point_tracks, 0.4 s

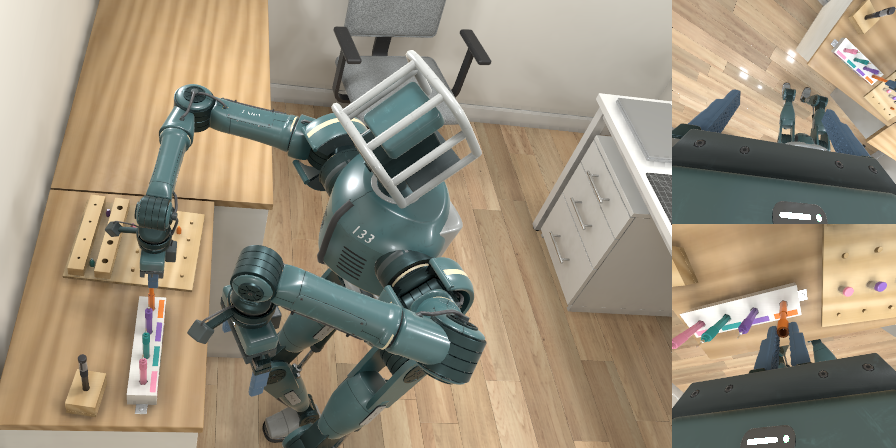R -392 117 1557, -19 66 72, -8 -75 66, 14. L -145 205 1127, -19 67 72, -42 -72 55, 110. Base. Camera 1428, 19 -67 -72
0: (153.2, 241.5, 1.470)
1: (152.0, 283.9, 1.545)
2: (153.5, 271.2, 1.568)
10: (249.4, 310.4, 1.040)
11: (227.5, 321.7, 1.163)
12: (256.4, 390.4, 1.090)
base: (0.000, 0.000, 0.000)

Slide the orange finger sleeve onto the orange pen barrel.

0: (153.4, 243.4, 1.474)
1: (152.4, 282.9, 1.554)
2: (153.3, 275.4, 1.568)
10: (249.5, 310.3, 1.040)
11: (227.5, 321.7, 1.163)
12: (256.5, 390.4, 1.091)
